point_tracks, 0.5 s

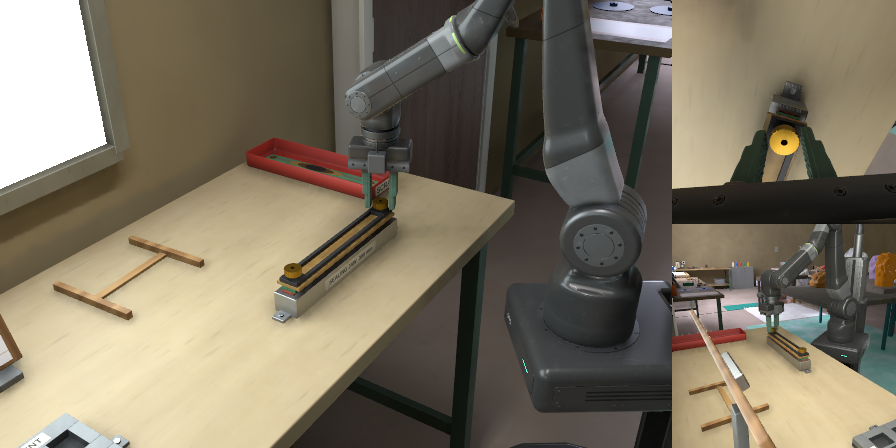R 83 -43 1350, 3 87 49, 98 8 -20, 34. Base. Camera 705, -3 -87 -49
0: (379.4, 140.7, 1.292)
1: (365.1, 199.1, 1.356)
2: (393.6, 201.2, 1.345)
base: (0.000, 0.000, 0.000)

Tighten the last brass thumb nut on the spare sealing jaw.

0: (380.1, 140.9, 1.291)
1: (375.2, 201.6, 1.346)
2: (384.1, 198.7, 1.355)
